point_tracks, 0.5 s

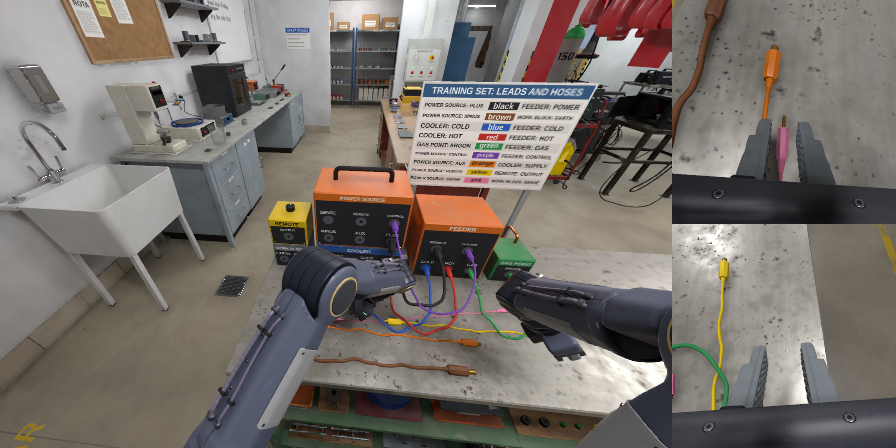R 504 267 537, 70 61 37, -9 59 -80, 28. L 1 254 723, -71 55 45, 6 -59 81, 21. Base. Camera 690, 0 -81 -59
0: (544.5, 319.8, 0.493)
1: (559.0, 334.7, 0.556)
2: (573.6, 356.6, 0.518)
10: (366.6, 292.2, 0.669)
11: (335.7, 303.4, 0.739)
12: (335.0, 315.7, 0.706)
base: (0.000, 0.000, 0.000)

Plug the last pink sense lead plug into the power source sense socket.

0: (544.4, 319.7, 0.493)
1: (559.0, 334.7, 0.556)
2: (573.6, 356.6, 0.518)
10: (365.3, 300.1, 0.690)
11: (335.4, 310.2, 0.760)
12: (334.7, 322.4, 0.727)
